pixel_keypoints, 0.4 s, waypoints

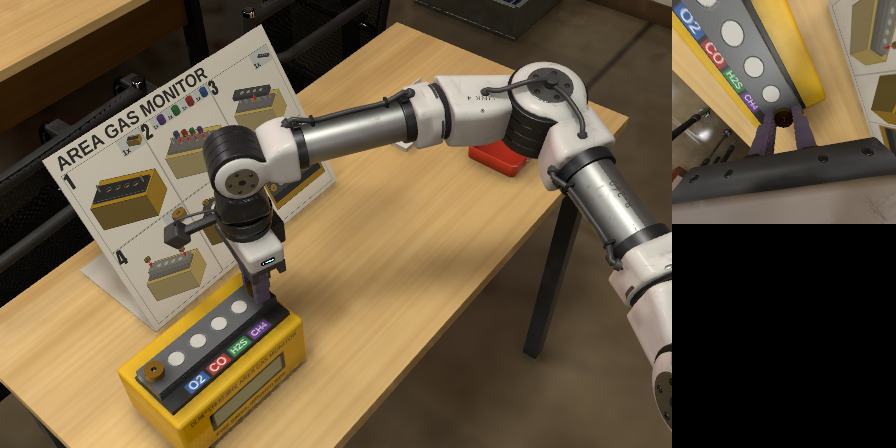R -108 83 1003, 2 68 73, -52 -62 59, 23. Base. Camera 925, -4 -68 -73

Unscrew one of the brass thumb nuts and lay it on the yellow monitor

R410501500428598506409582493 B500500500
